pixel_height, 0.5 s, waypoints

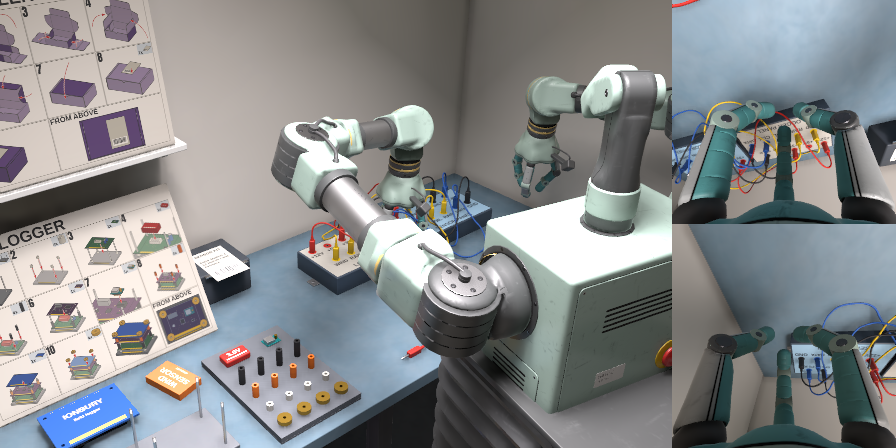R 437 764 1537, 1 98 21, -100 2 -4, 25, tips 0 -21 147, 18 10 146, -18 10 147. L 120 765 1309, -6 100 3, -61 -1 -79, 26, tips 0 21 147, 18 -10 146, -18 -10 146. Base. Camera 910, 0 49 87, 100 0 0

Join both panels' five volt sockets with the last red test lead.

R567224088502463438500t500500500i500500500m500500500 L425298088454516539499t500500500i501499500m500500500 B500500500
